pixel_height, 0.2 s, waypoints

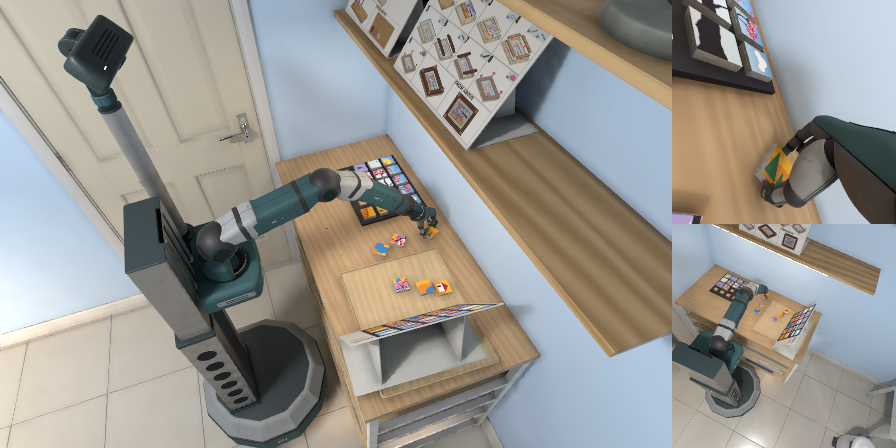R 293 1210 986, 22 95 -21, 70 0 72, 30, tips 15 15 124, 15 76 125, 6 44 67. Base. Camera 1227, -4 76 65, 100 6 0

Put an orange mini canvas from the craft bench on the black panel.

R426228017520530516485t501506499i501495499m500500500 B500500500
